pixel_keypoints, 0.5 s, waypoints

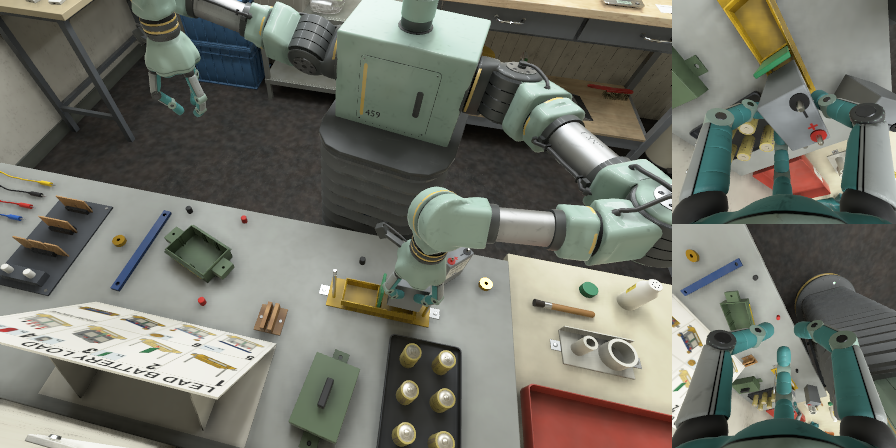R -303 -246 749, -2 57 82, 92 -30 24, 27, tips 0 -22 146, 19 11 147, -19 10 146. L 146 127 710, -2 57 82, 22 -80 56, 41, tips 0 42 147, 16 -15 143, -17 -15 144. Base. Camera 776, 2 -57 -82

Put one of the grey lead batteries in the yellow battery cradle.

R334239501t500500500i500500499m500500500 L583551506571579499569611512t500463485i500524493m500524494
